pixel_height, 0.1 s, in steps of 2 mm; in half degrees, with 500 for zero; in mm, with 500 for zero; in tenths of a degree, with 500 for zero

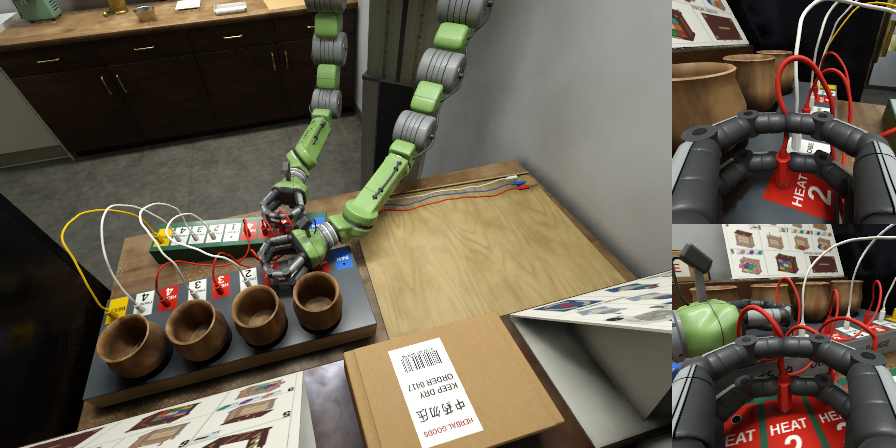R -163 577 515, -16 2 -99, -99 -1 16, 0, tips 19 -5 129, 18 5 129, -18 11 128, -18 -11 128. L -182 579 380, -85 8 -53, -53 1 85, 0, tips 19 5 129, 18 -5 129, -18 -11 128, -18 10 128. Base. Camera 1544, -3 75 66, 100 4 0

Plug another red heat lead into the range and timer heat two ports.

R279230473501500500501t500522481i500468469m500468472r500532473 L263277473501499499500t500478481i500532468m500533471r500468472 B500500500
